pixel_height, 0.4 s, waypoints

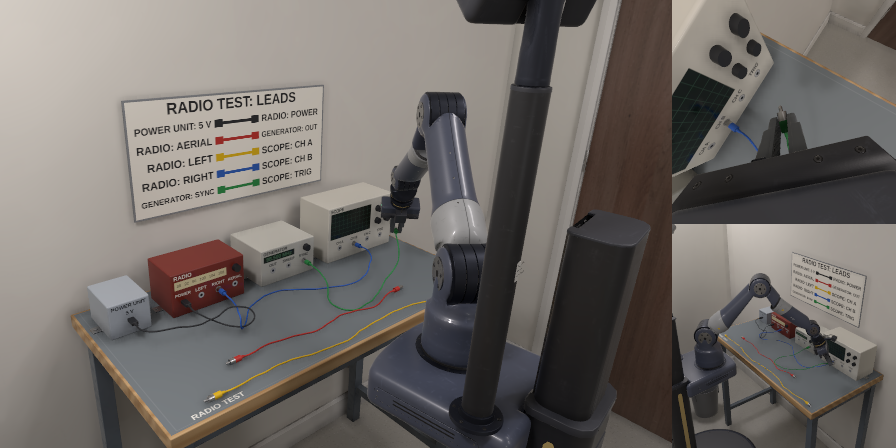R 210 630 1547, 0 88 48, 100 0 0, 13. Base. Camera 744, 1 37 93, 100 -4 0

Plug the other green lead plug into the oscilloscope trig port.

R395225107501465499494 B500500500
